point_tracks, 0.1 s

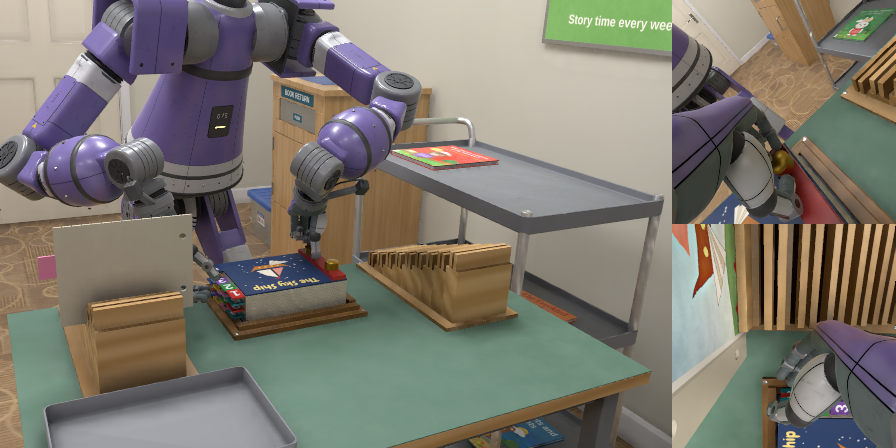R -208 97 1106, 84 54 7, -53 78 32, 27, tips 15 26 124, 21 68 125, 4 68 125, -12 69 122. L -46 57 1314, -3 95 32, 22 32 -92, 20, tips 17 -22 106, 17 -71 107, 6 -44 75, -10 -40 66. Base. Camera 538, 4 -95 -31
0: (141.4, 243.3, 1.098)
1: (212.4, 272.5, 1.098)
2: (198.5, 294.7, 1.114)
3: (0.015, 0.026, 0.124)
4: (0.021, 0.068, 0.125)
5: (0.004, 0.068, 0.125)
6: (-0.012, 0.069, 0.122)
10: (312.1, 192.3, 1.275)
11: (312.6, 256.6, 1.295)
12: (308.7, 249.0, 1.333)
13: (0.017, -0.022, 0.106)
14: (0.017, -0.071, 0.107)
15: (0.006, -0.044, 0.075)
16: (-0.010, -0.040, 0.066)
base: (0.000, 0.000, 0.000)

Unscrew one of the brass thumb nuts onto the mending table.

0: (141.4, 243.3, 1.098)
1: (212.5, 272.4, 1.098)
2: (198.4, 294.8, 1.114)
4: (0.021, 0.069, 0.125)
10: (312.0, 193.4, 1.276)
11: (312.5, 257.6, 1.296)
12: (308.7, 250.0, 1.333)
14: (0.017, -0.072, 0.108)
15: (0.006, -0.044, 0.074)
